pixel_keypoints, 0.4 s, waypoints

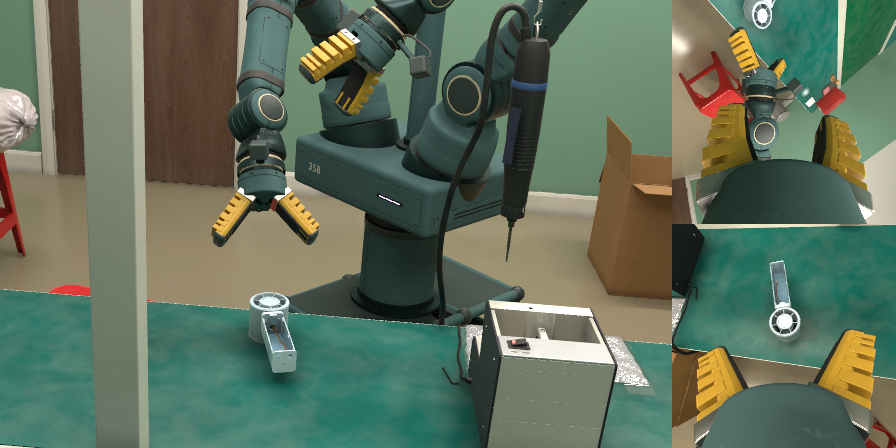R -97 26 1234, 9 93 -36, -98 2 -21, 87. L -11 -182 1201, -68 73 9, -50 -37 -79, 67. Camera 615, 7 -92 -38

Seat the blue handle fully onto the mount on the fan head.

done
